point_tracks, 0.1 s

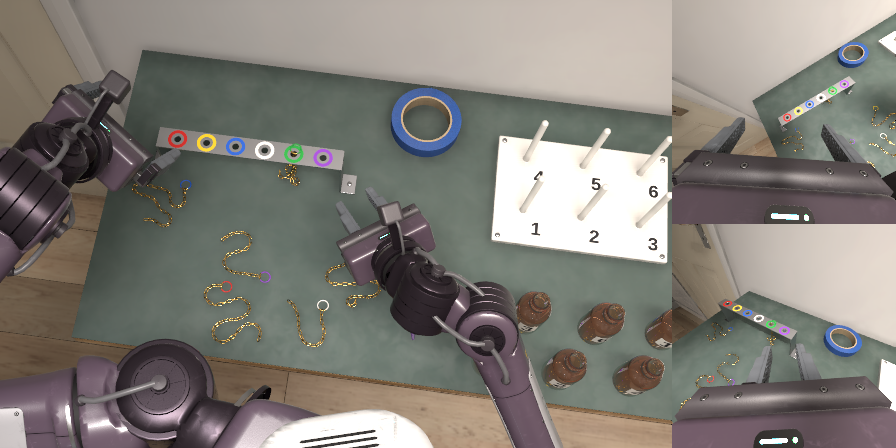R 30 -26 1135, -35 -54 76, 89 -44 9, 34. L -247 -122 1034, 20 -30 93, 73 68 6, 110. Camera 1241, 1 -34 -94
0: (393.3, 254.9, 1.043)
1: (339.3, 212.5, 1.132)
2: (375.1, 194.8, 1.137)
10: (85.7, 144.4, 0.923)
11: (172.2, 159.3, 1.038)
12: (92.7, 86.4, 1.030)

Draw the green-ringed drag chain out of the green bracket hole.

0: (357.4, 236.4, 1.066)
1: (312.5, 197.0, 1.160)
2: (349.2, 183.4, 1.166)
10: (86.0, 144.3, 0.923)
11: (172.5, 159.2, 1.038)
12: (93.1, 86.2, 1.030)
